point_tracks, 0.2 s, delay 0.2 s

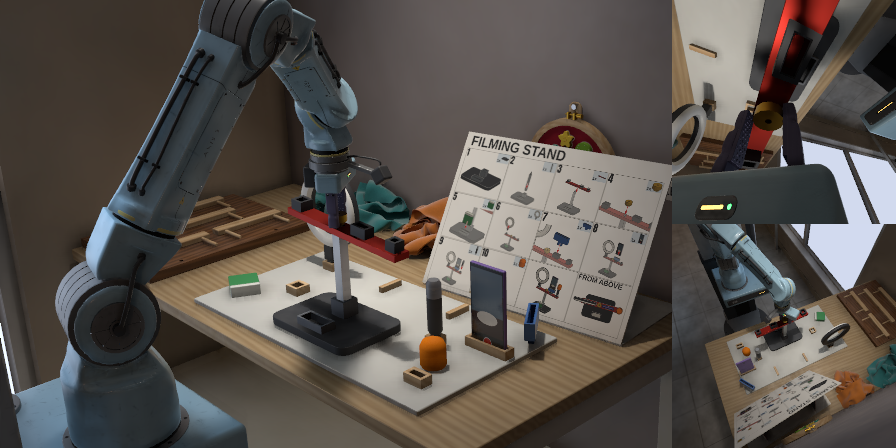R -2 -8 1614, 7 94 34, -27 34 -90, 36. Base. Camera 738, -7 -94 -33
0: (328.5, 148.4, 1.573)
1: (338.2, 212.7, 1.639)
2: (328.9, 224.2, 1.588)
base: (0.000, 0.000, 0.000)

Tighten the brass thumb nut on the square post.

0: (328.5, 148.4, 1.573)
1: (335.2, 216.3, 1.623)
2: (331.9, 220.4, 1.605)
